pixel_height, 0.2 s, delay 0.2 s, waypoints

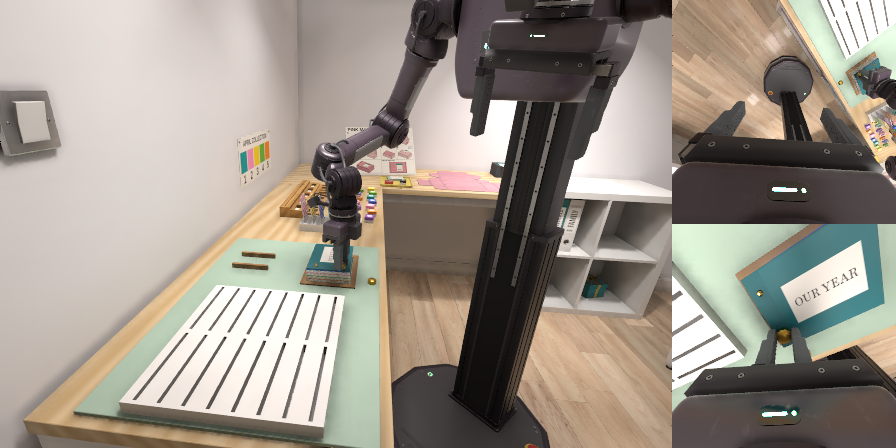R 23 401 763, 0 100 1, 49 -1 87, 21. L 227 44 422, 6 98 17, -61 -10 78, 110. Base. Camera 465, 1 36 93, 100 -3 0

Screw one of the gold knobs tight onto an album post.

R340262064499608500479 L523135421500500500500 B500500500
